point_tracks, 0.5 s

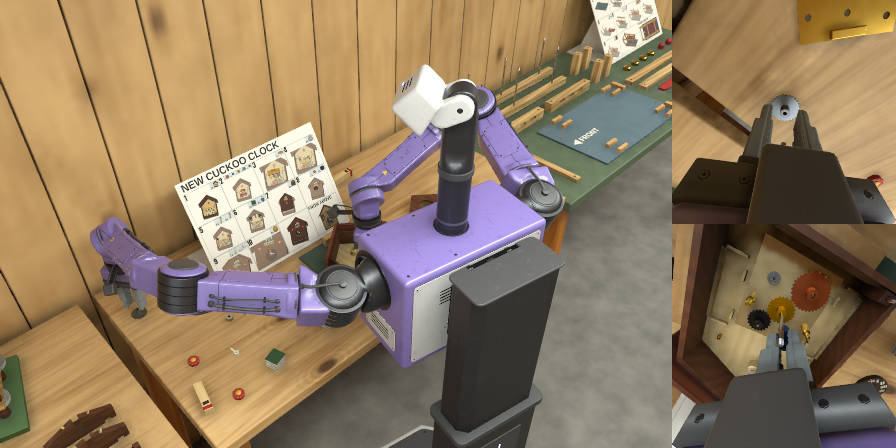R 80 89 1641, 5 77 64, -21 64 -74, 11. L -492 191 1588, 5 77 64, 98 10 -19, 27. Base. Camera 2031, -5 -77 -64
0: (365.8, 221.9, 1.564)
1: (367.8, 254.1, 1.653)
2: (365.7, 262.4, 1.630)
10: (121.3, 265.5, 1.511)
11: (142.9, 302.2, 1.583)
12: (125.3, 299.9, 1.592)
base: (0.000, 0.000, 0.000)

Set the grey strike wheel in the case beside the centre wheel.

0: (366.0, 224.5, 1.570)
1: (367.7, 258.0, 1.655)
2: (366.3, 263.3, 1.640)
10: (123.7, 272.6, 1.522)
11: (145.0, 308.7, 1.594)
12: (127.5, 306.4, 1.603)
